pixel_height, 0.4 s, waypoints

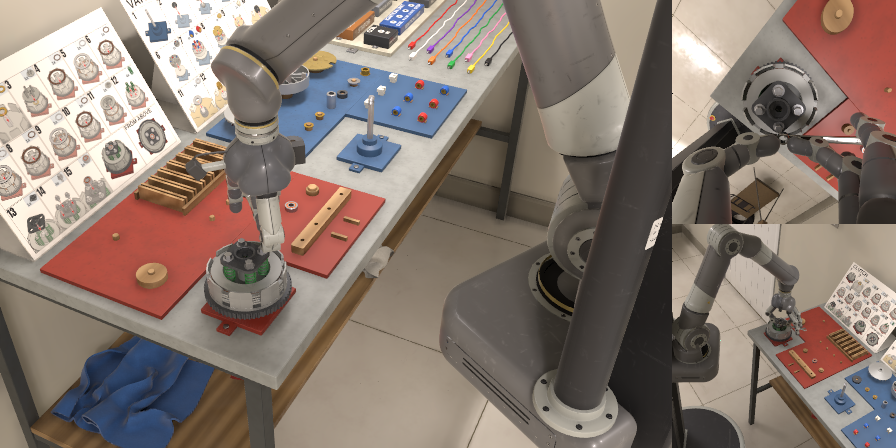R -100 737 921, 2 100 -1, -26 1 96, 8, tips 0 -17 159, 30 95 176, 0 14 161, -30 94 176. Base. Camera 862, 0 61 79, 100 -1 0

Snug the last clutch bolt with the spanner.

R270236120501472499492t500521485i500500500m500468476r500500500 B500500500
